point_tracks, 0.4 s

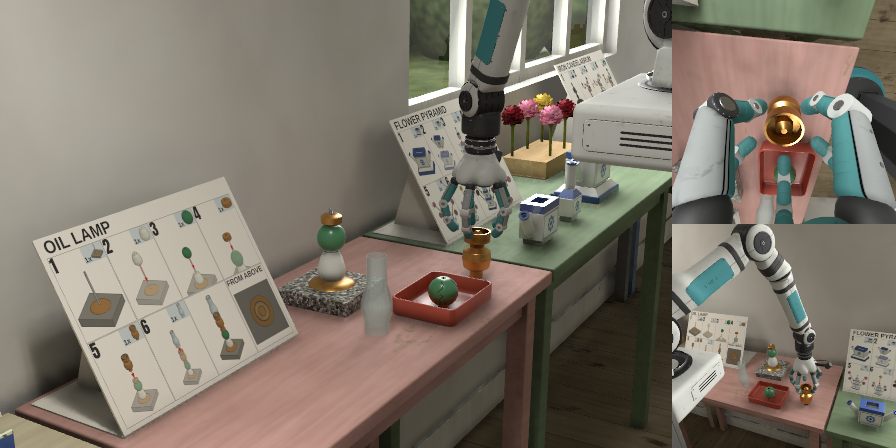R 279 3 1953, 1 96 30, 13 29 -95, 73, tips 0 -45 147, 43 -14 146, 26 36 147, -27 37 147, -43 -14 147. Camera 687, -1 -96 -29
0: (478.4, 165.3, 1.918)
1: (470.1, 217.7, 1.997)
2: (482.9, 231.5, 1.909)
3: (0.000, -0.045, 0.147)
4: (0.043, -0.014, 0.146)
5: (0.026, 0.036, 0.147)
6: (-0.027, 0.037, 0.147)
7: (-0.043, -0.014, 0.147)

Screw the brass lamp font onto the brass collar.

0: (478.4, 174.2, 1.923)
1: (471.2, 227.2, 1.996)
2: (481.7, 239.0, 1.922)
3: (0.000, -0.036, 0.147)
4: (0.036, -0.012, 0.146)
5: (0.020, 0.028, 0.147)
6: (-0.022, 0.030, 0.147)
7: (-0.035, -0.011, 0.147)
